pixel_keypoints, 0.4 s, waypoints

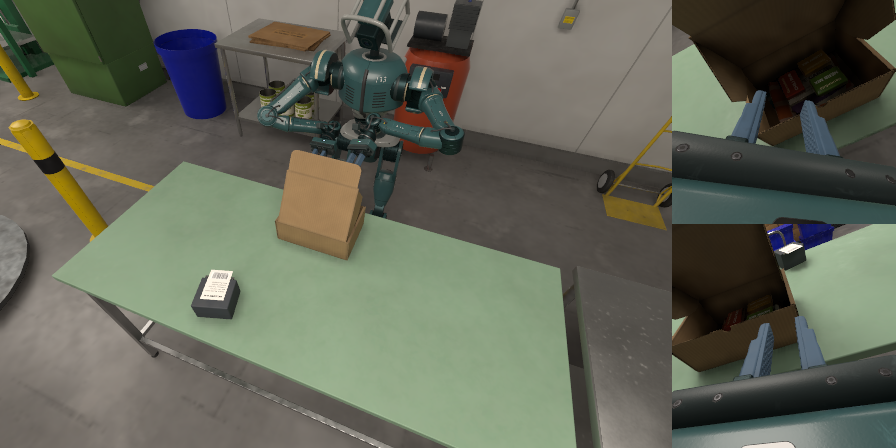R -94 -270 1436, -40 80 -45, -91 -27 33, 26. L 57 -215 1285, -46 88 -12, -59 -20 78, 40. Base. Camera 1857, 2 -68 -74

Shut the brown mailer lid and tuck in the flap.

L522348426508395453511394441 B500500500
